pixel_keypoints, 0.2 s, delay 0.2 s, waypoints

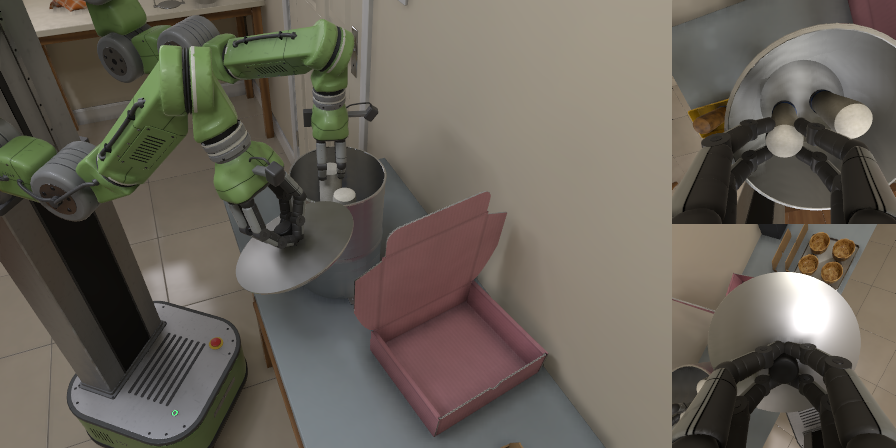R -73 14 741, 42 73 54, -64 66 -40, 0, tips 20 -5 144, 18 6 145, -18 5 145, -18 -6 145. L -10 -114 1030, 1 73 69, 6 68 -73, 20, tips 19 18 145, 18 -17 145, -18 -20 145, -18 21 146. Base. Camera 881, -1 -73 -68

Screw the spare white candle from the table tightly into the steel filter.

R409416498454506500446519500t499521488i500468478m500467478r500535476 L493340503493423508496412497t499484493i501529485m501532483r501467483 B500500500
